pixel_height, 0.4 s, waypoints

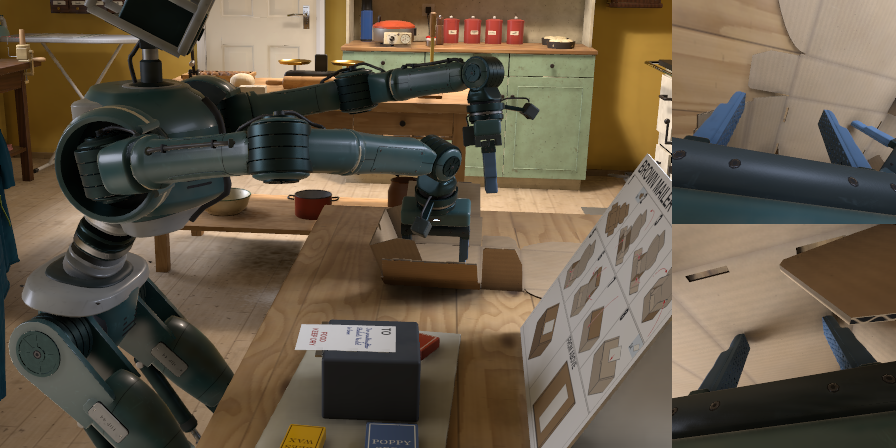R 171 482 1464, 6 94 34, -99 0 15, 80. L 291 389 1640, 9 98 -20, -14 -19 -97, 80. Base. Camera 500, 0 27 96, 100 -1 0

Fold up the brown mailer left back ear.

R433268006499500500501 L493213056515501500500 B500500500
